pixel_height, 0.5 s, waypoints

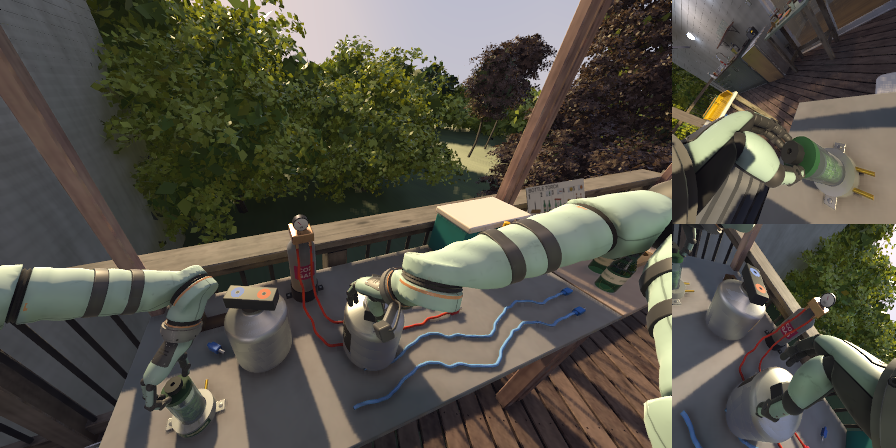R 63 393 285, 0 100 0, -55 0 83, 63, tips 12 1 104, 20 77 105, 5 77 106. L -315 513 207, -1 100 0, 29 1 96, 34, tips 13 -16 104, 20 -63 105, 6 -63 105. Base. Camera 665, 1 53 85, 100 -1 0

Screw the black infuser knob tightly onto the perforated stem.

R364313272500500500499t500500500i500500500 L173383152501379499499t500500500i500501500m500500500
